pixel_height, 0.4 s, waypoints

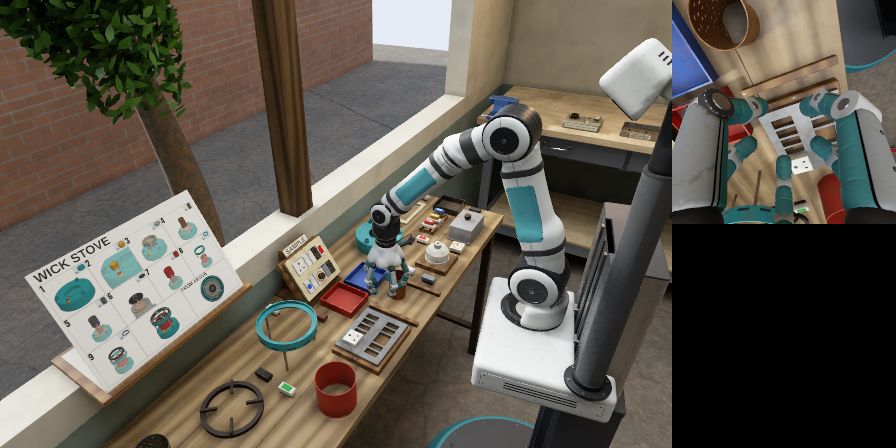R 100 921 1076, -1 100 -4, -33 -4 -94, 60, tips 0 -38 147, 36 -12 147, 22 30 147, -23 31 147, -36 -12 147. Base. Camera 1056, -3 54 84, 100 5 0

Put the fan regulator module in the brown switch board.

R404267135498555499501t500500500i499500500m500500500r500500500l501500500
